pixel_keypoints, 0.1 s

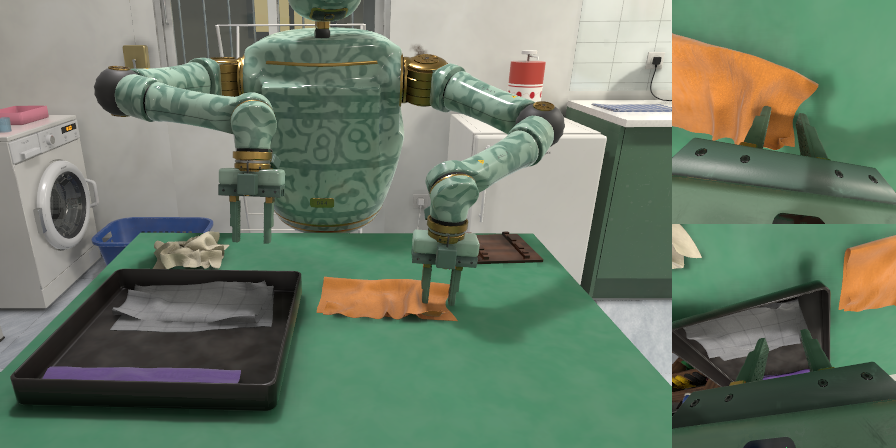R -153 21 938, -3 99 13, 100 4 -7, 46. L 188 133 947, -3 93 36, 99 7 -9, 37. Base. Camera 479, -1 -93 -36

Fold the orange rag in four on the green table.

R416417500 L604516501615608500581606501 B500500500
